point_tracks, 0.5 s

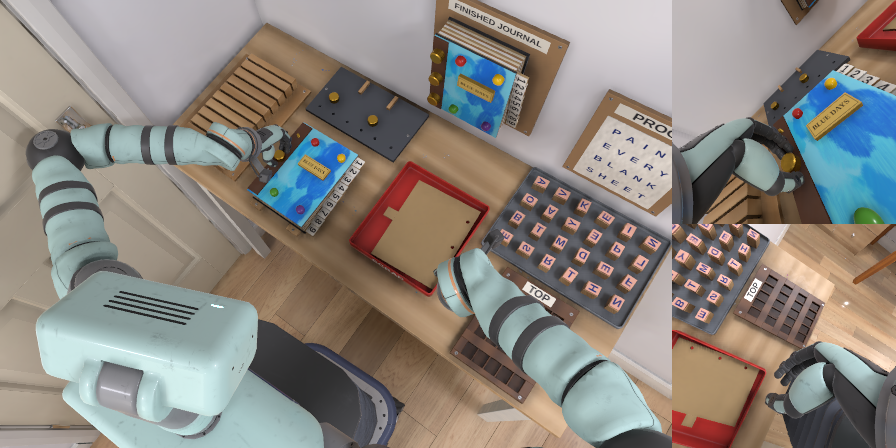R 180 96 876, -29 -28 91, 47 79 39, 20, tips 13 23 104, 20 56 105, 5 56 105. L -123 -148 1120, 12 38 92, -49 83 -27, 26, tips 13 -20 104, 20 -59 105, 5 -59 105. Base. Camera 1029, -12 -36 -92
0: (480.5, 311.3, 0.766)
1: (436.9, 271.3, 0.868)
2: (446.2, 289.0, 0.883)
3: (0.013, 0.023, 0.104)
4: (0.020, 0.056, 0.105)
5: (0.005, 0.056, 0.105)
10: (264.3, 123.7, 1.010)
11: (272.4, 163.0, 1.113)
12: (283.6, 145.9, 1.126)
13: (0.013, -0.020, 0.104)
14: (0.020, -0.059, 0.105)
15: (0.005, -0.059, 0.105)
base: (0.000, 0.000, 0.000)

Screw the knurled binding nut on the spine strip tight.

0: (481.2, 311.3, 0.766)
1: (437.5, 271.2, 0.868)
2: (446.8, 289.0, 0.884)
10: (264.7, 123.7, 1.008)
11: (279.5, 158.4, 1.114)
12: (277.6, 148.8, 1.123)
13: (0.013, -0.027, 0.103)
14: (0.020, -0.053, 0.105)
15: (0.005, -0.054, 0.105)
